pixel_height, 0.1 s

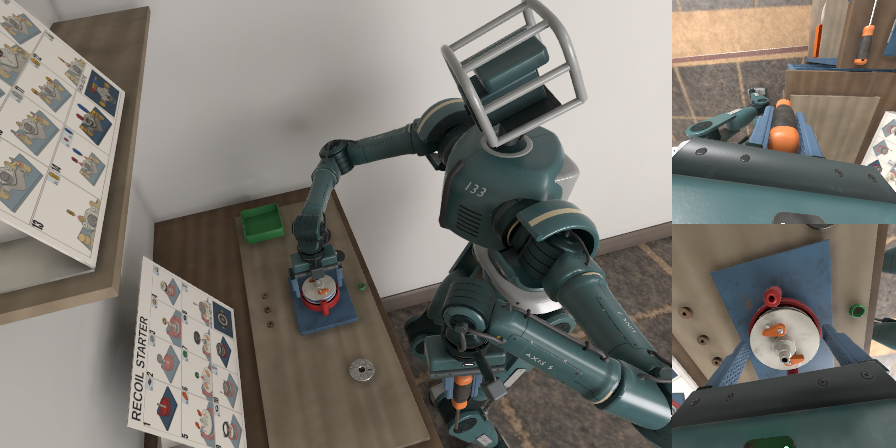R -140 966 835, 0 100 0, 97 0 25, 102. L 132 747 408, 2 100 -3, -100 2 -4, 29. Base. Camera 1030, -6 67 74, 100 10 0

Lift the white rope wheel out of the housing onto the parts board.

R318285064500500500479 L460388283500500500472
